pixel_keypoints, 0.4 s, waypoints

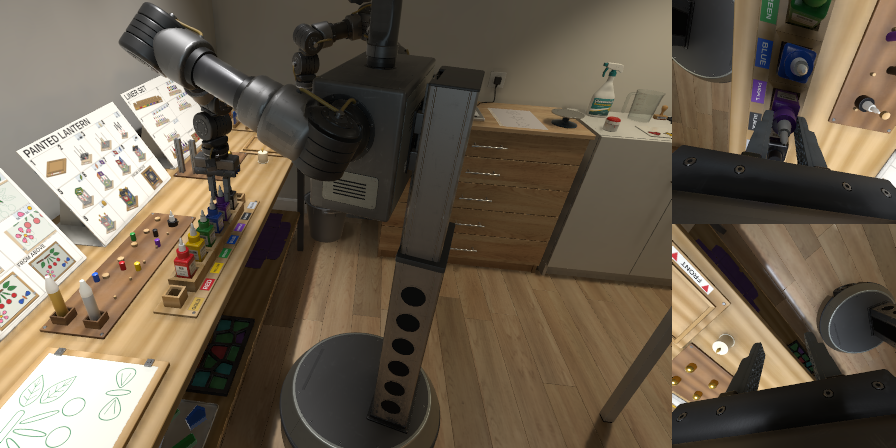R -112 -367 1479, -5 84 54, 86 31 -40, 50. L -325 -80 1147, -5 84 54, -99 -11 8, 27. Base. Camera 668, 5 -84 -54

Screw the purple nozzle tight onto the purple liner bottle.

R469299500 L380399500383453510387461491 B500500500
